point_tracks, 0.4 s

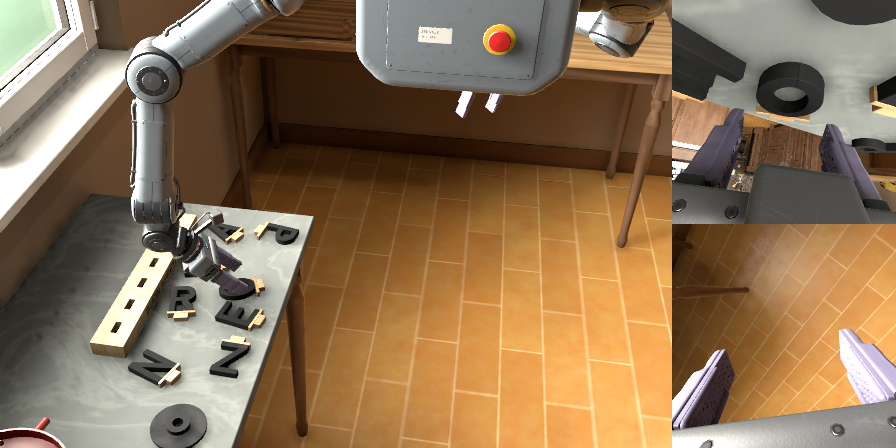R 347 -284 1920, -26 74 62, 80 -20 57, 94. L -216 114 1706, 67 47 57, -25 -58 77, 70. Base. Camera 1961, -1 -80 -60
0: (495.0, 65.0, 1.846)
1: (459.8, 110.0, 1.888)
2: (492.1, 104.6, 1.953)
10: (193.4, 250.1, 1.637)
11: (232.7, 262.2, 1.741)
12: (239.1, 288.3, 1.671)
base: (0.000, 0.000, 0.000)

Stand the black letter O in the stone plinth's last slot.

10: (194.8, 258.3, 1.651)
11: (233.7, 270.0, 1.754)
12: (240.1, 296.1, 1.685)
